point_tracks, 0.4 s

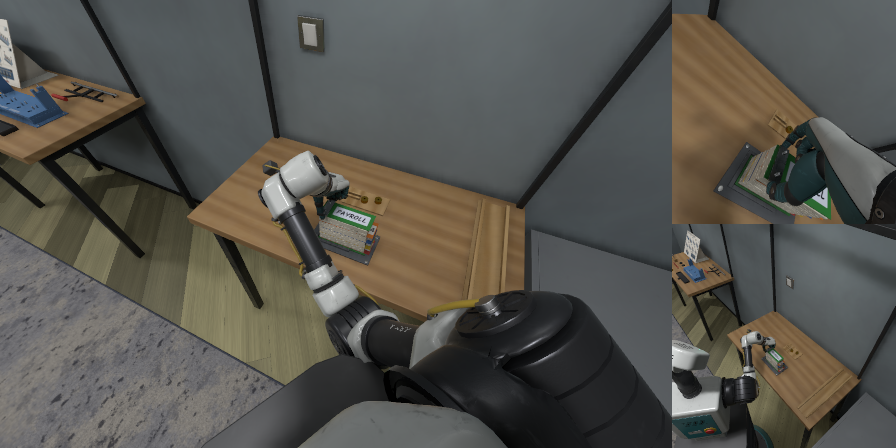R -21 -50 733, 5 64 77, 40 -72 57, 36, tips 15 11 124, 15 80 126, 6 45 64, -10 42 58, -22 41 52. Base. Head -34 49. Camera 660, 1 -64 -77
0: (323.6, 169.7, 0.641)
1: (322.7, 211.8, 0.717)
2: (331.4, 197.7, 0.749)
3: (0.015, 0.011, 0.124)
4: (0.015, 0.080, 0.126)
5: (0.006, 0.045, 0.064)
6: (-0.010, 0.042, 0.058)
7: (-0.022, 0.041, 0.052)
base: (0.000, 0.000, 0.000)
head: (-0.598, 0.849)

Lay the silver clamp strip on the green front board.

0: (323.7, 169.7, 0.642)
1: (321.7, 213.4, 0.714)
2: (332.5, 196.3, 0.753)
3: (0.015, 0.003, 0.124)
4: (0.015, 0.090, 0.126)
5: (0.006, 0.044, 0.068)
6: (-0.010, 0.042, 0.060)
7: (-0.022, 0.041, 0.054)
head: (-0.597, 0.849)
